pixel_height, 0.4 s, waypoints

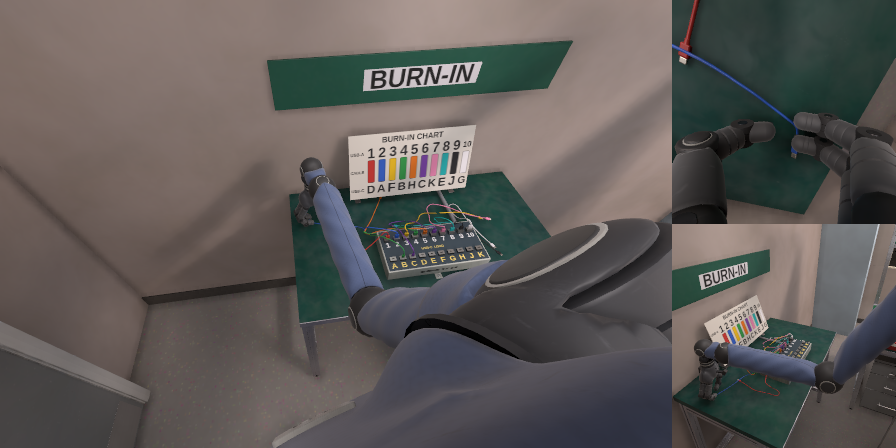R -84 937 799, 0 100 0, -92 0 -39, 20, tips 0 -22 158, 15 21 160, -15 21 160. Base. Head -35 50. Camera 952, 0 77 64, 100 0 0

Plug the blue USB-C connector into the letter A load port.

R314220009500500500499t500500500i500500500m500500500 B500500500 E501500
